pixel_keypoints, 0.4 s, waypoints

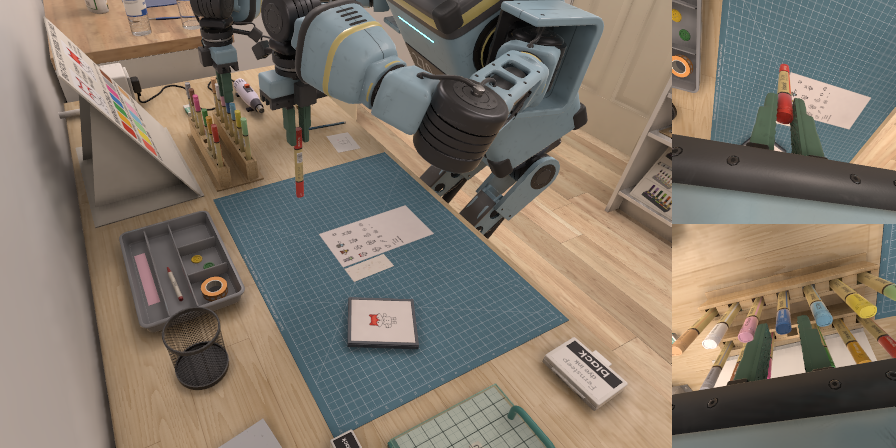R -260 -308 1105, -1 76 65, 45 58 -68, 29. L -68 -158 836, -1 76 65, 85 -34 41, 15. Base. Camera 652, 1 -76 -65

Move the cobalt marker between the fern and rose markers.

R384242513388310512394322512 L458271500466365496456369503 B500500500
